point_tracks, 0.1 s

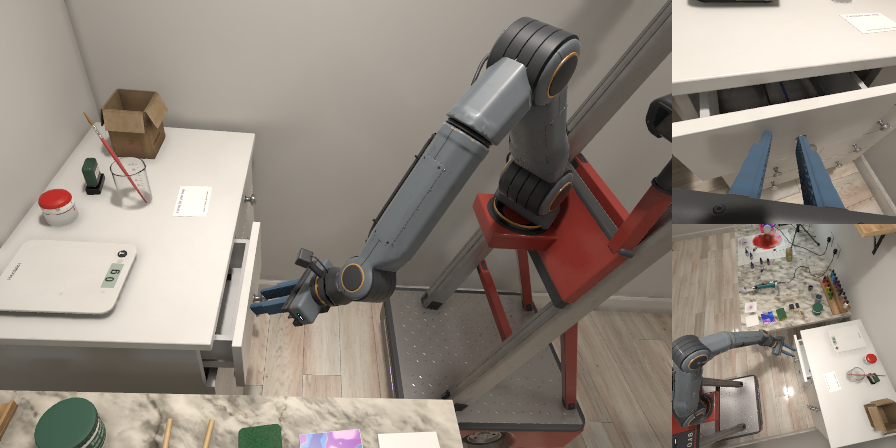R -152 160 898, -75 24 61, 38 -60 70, 32. Camera 832, 10 -73 -68
0: (302.8, 291.8, 0.825)
1: (255.5, 309.4, 0.880)
2: (268.0, 291.2, 0.917)

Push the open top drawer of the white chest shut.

0: (286.0, 291.4, 0.824)
1: (239.1, 309.2, 0.877)
2: (251.9, 290.8, 0.914)
